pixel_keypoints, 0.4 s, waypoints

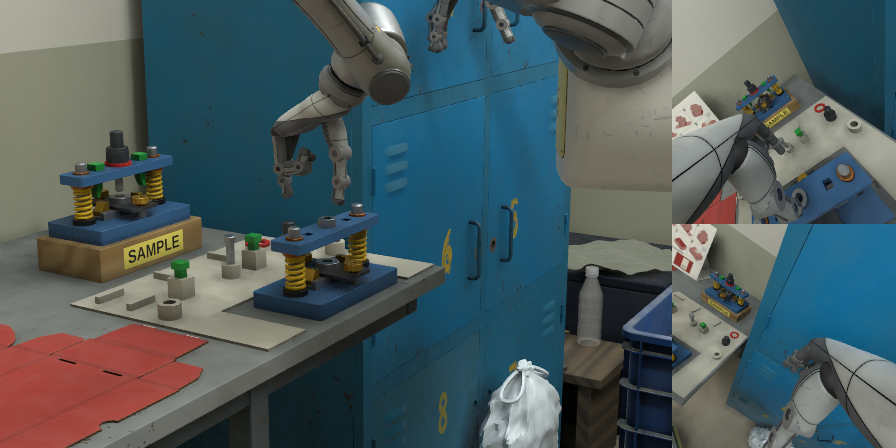R 211 -289 1754, 8 99 10, -84 1 54, 104, tips 9 -10 133, 25 112 135, 7 113 135, -11 113 131. L -33 -45 1514, 3 97 25, 84 11 -53, 46, tips 11 -7 134, 16 -91 136, 6 -47 81, -11 -43 71. Camera 466, -1 -97 -25

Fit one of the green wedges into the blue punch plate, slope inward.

R627123500 L449315524465446528439441519t503482500i500516500m500500500r500500500
